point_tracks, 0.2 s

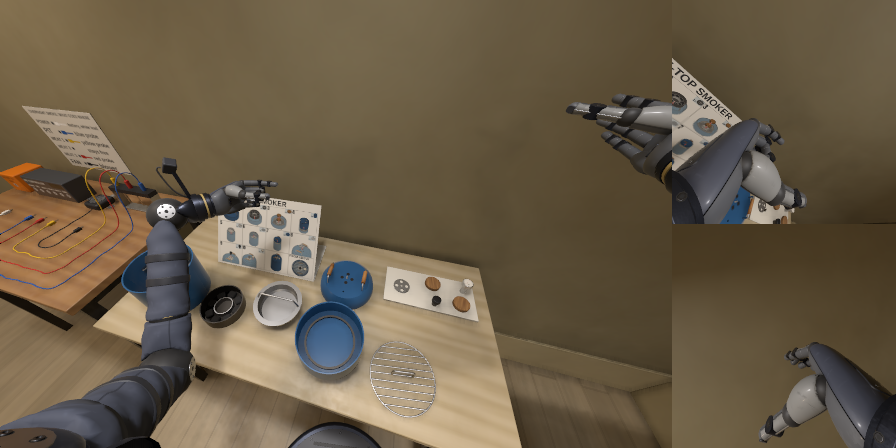R 397 -177 337, -40 -65 64, 91 -24 33, 96, tips 15 -12 123, 21 106 124, 4 106 125, -13 107 122, -28 104 102. L -171 -87 573, 100 -3 3, 4 47 -88, 54, tips 15 2 125, 15 -90 126, 6 -44 74, -10 -40 66, -22 -39 59. Base. Head 6 43. Camera 761, 0 -74 -68
0: (718.3, 138.1, 0.260)
1: (577.1, 108.3, 0.318)
2: (617.7, 103.0, 0.356)
3: (0.015, -0.012, 0.123)
4: (0.021, 0.106, 0.124)
5: (0.004, 0.106, 0.125)
6: (-0.013, 0.107, 0.122)
7: (-0.028, 0.104, 0.102)
10: (220.6, 190.2, 0.569)
11: (264.7, 194.0, 0.540)
12: (271.2, 184.3, 0.605)
13: (0.015, 0.002, 0.125)
14: (0.015, -0.090, 0.126)
15: (0.006, -0.044, 0.074)
16: (-0.010, -0.040, 0.066)
17: (-0.022, -0.039, 0.059)
base: (0.000, 0.000, 0.000)
head: (0.101, 0.743)

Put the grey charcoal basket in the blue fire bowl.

0: (695.1, 172.9, 0.288)
1: (556.3, 161.6, 0.365)
2: (599.4, 137.6, 0.391)
10: (214.6, 196.7, 0.583)
11: (258.1, 213.5, 0.575)
12: (264.5, 200.8, 0.626)
13: (0.015, -0.008, 0.125)
14: (0.015, -0.085, 0.126)
17: (-0.021, -0.039, 0.059)
